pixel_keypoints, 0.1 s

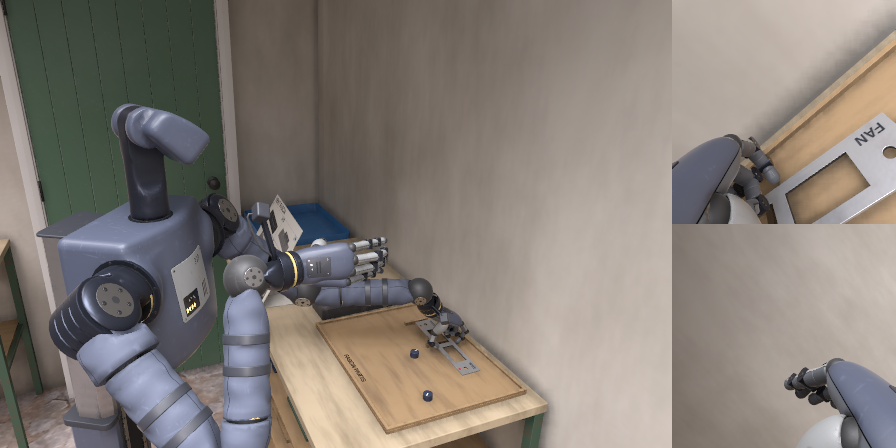R 28 36 948, 37 -19 91, 93 2 -37, 96, tips 15 -12 123, 21 106 124, 4 106 125, -13 107 122, -28 104 102. L 321 350 1497, -3 91 42, -93 13 -35, 37, tips 15 -11 113, 15 -83 114, 6 -43 75, -10 -40 66, -21 -39 60. Base. Camera 871, 0 -94 -35

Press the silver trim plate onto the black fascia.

R489552500 L614629501602683502616678500t500500500i500500500m500500500r500500500l500500500 B500500500
